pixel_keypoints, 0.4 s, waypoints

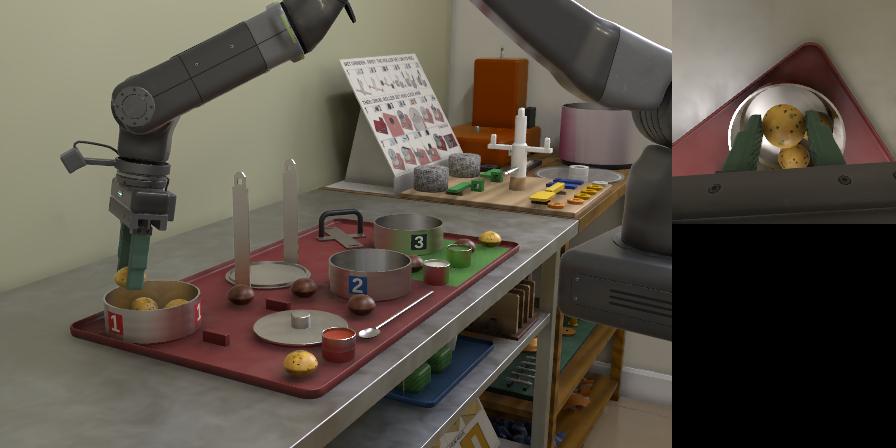R -268 67 1068, -15 98 16, -47 -21 85, 39. Base. Camera 406, 0 -97 -24

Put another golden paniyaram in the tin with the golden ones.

R302496505299639507287621503 B500500500
